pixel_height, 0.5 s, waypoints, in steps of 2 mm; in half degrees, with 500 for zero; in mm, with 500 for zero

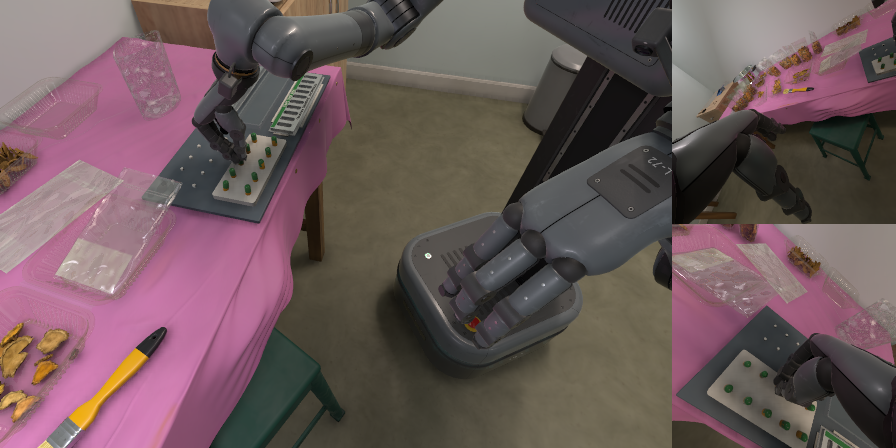R -167 423 492, 26 96 -8, -93 27 23, 0, tips 16 42 123, 24 50 124, 6 49 123, -13 41 61. L 156 269 162, 0 100 0, 93 0 37, 96, tips 17 13 122, 29 -106 123, 6 -107 125, -18 -107 121. Camera 1206, 0 78 62, 100 -1 0

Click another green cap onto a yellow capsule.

R240162380501500498501t502506498i500496499m500498500r500500501 L516274468500500500500
